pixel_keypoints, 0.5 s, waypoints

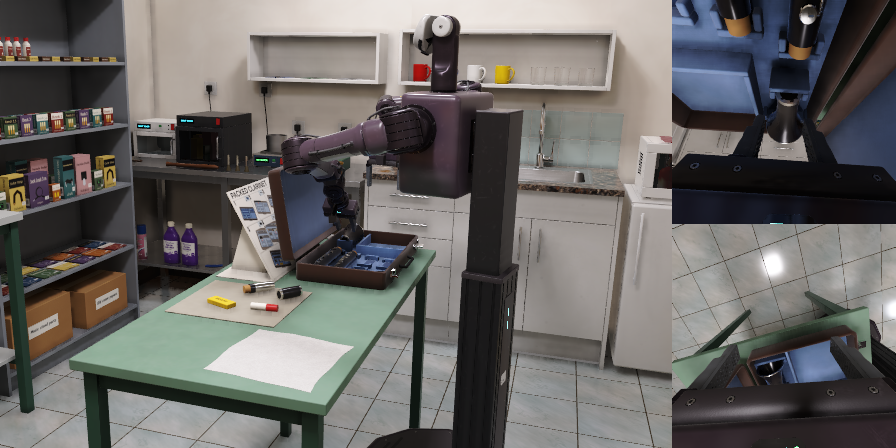R 175 -143 2509, -2 97 23, 87 13 -48, 110. L 35 9 2346, 19 63 75, -94 -10 32, 45. Base. Camera 650, 2 -97 -23

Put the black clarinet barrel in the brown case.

R548391500 L488472424486516421506522412 B500500500
